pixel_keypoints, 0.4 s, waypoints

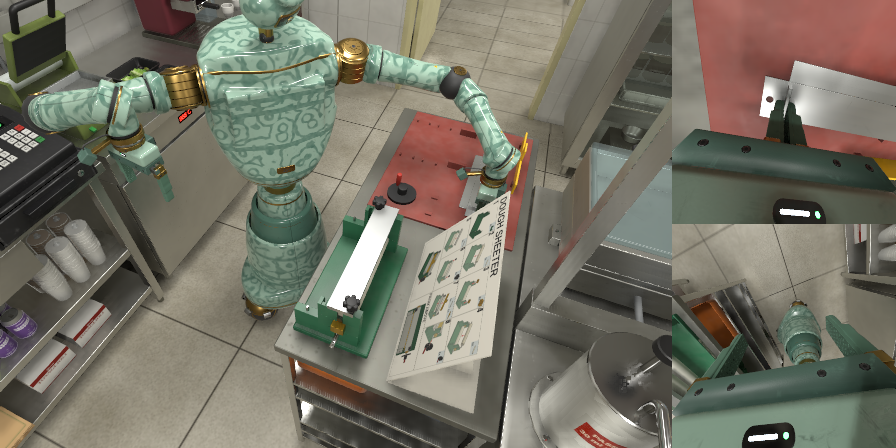R -424 -87 921, -2 66 75, -86 -39 32, 110. L 433 -44 1223, 0 63 78, 40 -71 58, 4. Base. Camera 1780, 1 -66 -75

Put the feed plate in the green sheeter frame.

R294378500 L658420476646463476645468480 B500500500
